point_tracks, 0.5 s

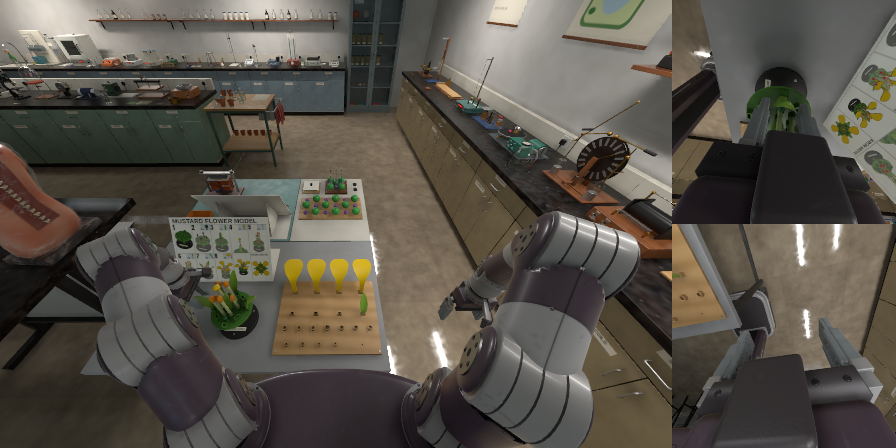R 374 273 678, 0 71 70, 100 0 0, 94. L -469 263 781, 14 71 69, -1 -70 72, 40. Base. Camera 900, 0 -71 -70
0: (475.8, 293.5, 0.594)
1: (439.6, 313.1, 0.678)
2: (477.2, 313.0, 0.678)
10: (179.3, 280.0, 0.697)
11: (204.1, 290.5, 0.802)
12: (196.9, 306.6, 0.759)
base: (0.000, 0.000, 0.000)

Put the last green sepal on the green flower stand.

0: (476.1, 293.7, 0.594)
1: (439.7, 313.3, 0.678)
2: (477.4, 313.2, 0.678)
10: (182.6, 258.3, 0.630)
11: (209.2, 273.3, 0.733)
12: (201.5, 289.8, 0.690)
